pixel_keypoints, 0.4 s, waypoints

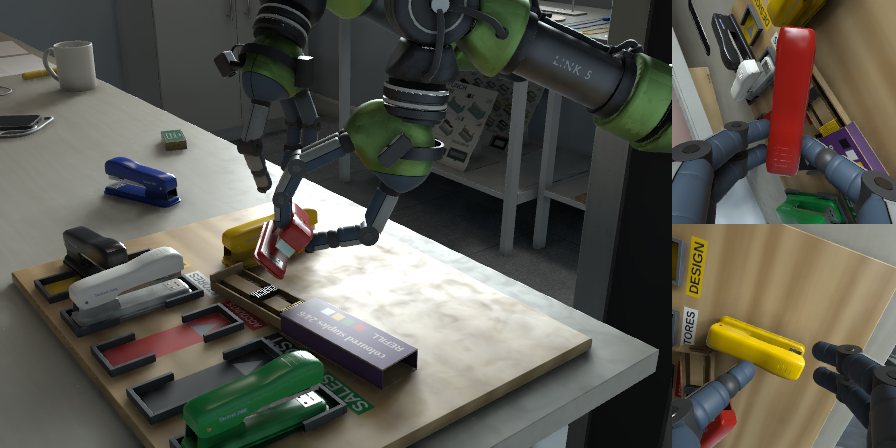R -64 -63 901, 1 91 41, 50 -36 79, 47, tips 0 -33 145, 12 31 147, -12 31 146. L -33 1 746, -73 65 22, 69 70 21, 20, tips 0 19 144, 12 -18 146, -12 -18 146. Camera 1160, -1 -92 -40

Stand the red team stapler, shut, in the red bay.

R439263500t500500500i500500500m500500500 L519362489442509493426495479t500480491i500516494m500517494
